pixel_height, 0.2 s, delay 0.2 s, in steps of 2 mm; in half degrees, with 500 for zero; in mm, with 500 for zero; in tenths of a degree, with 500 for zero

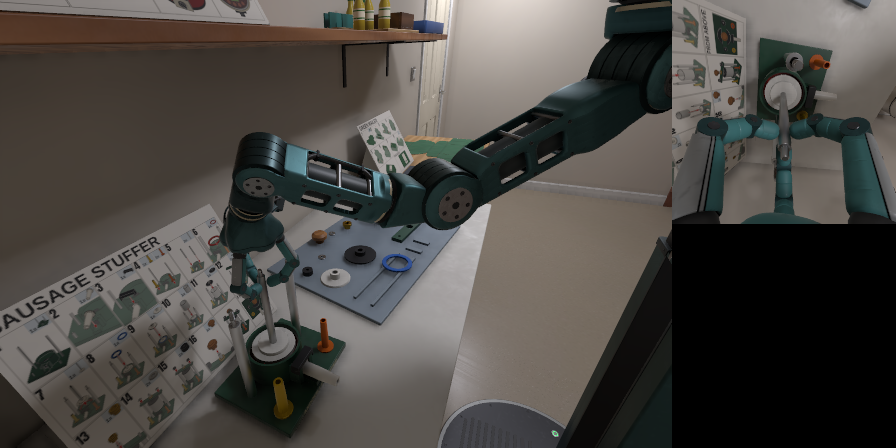R -143 358 444, 1 100 -2, 66 -2 -75, 15, tips 0 -15 136, 14 8 136, -14 8 136. Base. Camera 1414, -2 47 88, 100 5 0

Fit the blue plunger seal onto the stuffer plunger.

R262286528500500500513t500493500i505504500m495503501 B500500500
